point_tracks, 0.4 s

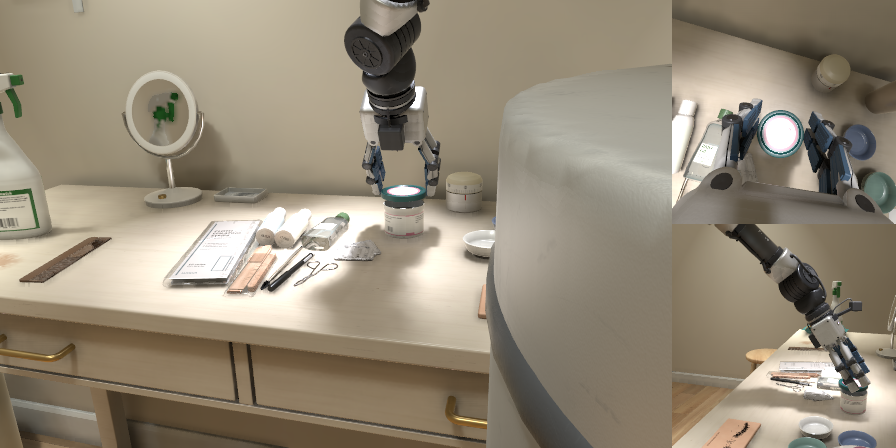R 106 -73 900, 19 60 77, 96 4 -27, 70. Camera 313, -5 -95 -32
0: (394.6, 118.2, 0.807)
1: (375.0, 175.1, 0.912)
2: (432.4, 176.3, 0.888)

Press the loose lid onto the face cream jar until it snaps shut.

0: (394.8, 128.2, 0.815)
1: (379.0, 183.3, 0.918)
2: (428.2, 184.6, 0.897)
